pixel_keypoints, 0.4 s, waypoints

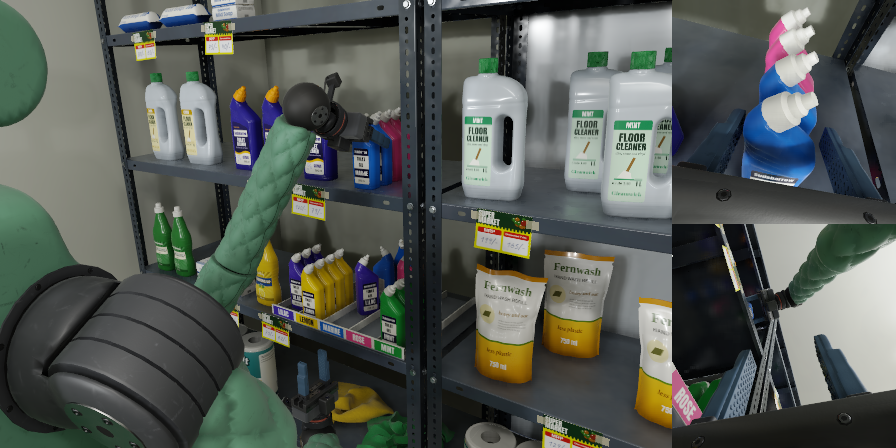R -52 305 1224, -6 -96 -29, -64 25 -73, 55. L 70 -175 1169, 60 18 78, 77 14 -62, 69. Base. Camera 642, -6 -96 -29

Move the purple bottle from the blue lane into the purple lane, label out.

R464762522 L486371483538403483504398484 B500500500
